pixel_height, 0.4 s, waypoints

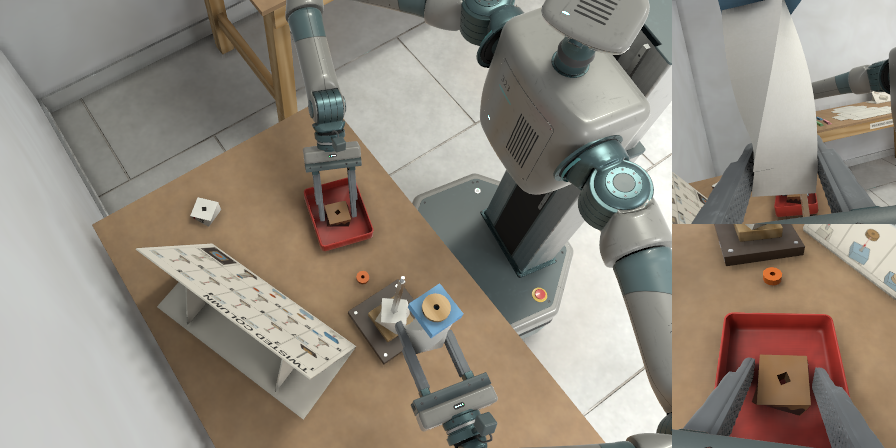R 2 1342 656, 9 75 -65, -99 0 -14, 65. L 141 1041 299, -35 0 94, 94 0 35, 56. Base. Camera 1369, 0 91 42, 100 0 0

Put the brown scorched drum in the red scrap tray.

R337204067500500500500 L418322329500500500493 B500500500
